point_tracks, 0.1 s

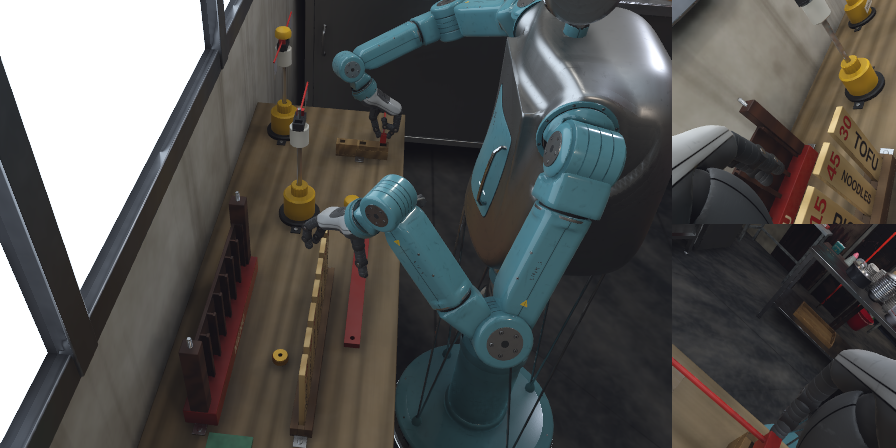R 127 -239 1731, -4 74 68, 99 11 -5, 3, tips 15 34 124, 16 59 125, 7 44 70. L 3 56 1177, -4 74 68, 76 46 -46, 96, tips 15 12 123, 21 -106 124, 4 -106 125. Base. Camera 1065, 4 -74 -68
0: (387.4, 93.3, 1.650)
1: (378.7, 132.2, 1.732)
2: (387.3, 133.1, 1.731)
3: (0.015, 0.034, 0.124)
4: (0.016, 0.059, 0.125)
5: (0.007, 0.044, 0.070)
10: (339.5, 203.8, 1.096)
11: (361.7, 270.1, 1.150)
12: (312.8, 239.0, 1.203)
13: (0.015, 0.012, 0.123)
14: (0.021, -0.106, 0.124)
15: (0.004, -0.106, 0.125)
base: (0.000, 0.000, 0.000)

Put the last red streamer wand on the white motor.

0: (387.8, 90.9, 1.646)
1: (379.6, 130.1, 1.727)
2: (387.2, 130.9, 1.726)
3: (0.016, 0.046, 0.120)
4: (0.018, 0.047, 0.121)
5: (0.007, 0.044, 0.067)
10: (339.5, 203.9, 1.096)
11: (361.7, 270.1, 1.150)
12: (312.8, 239.0, 1.203)
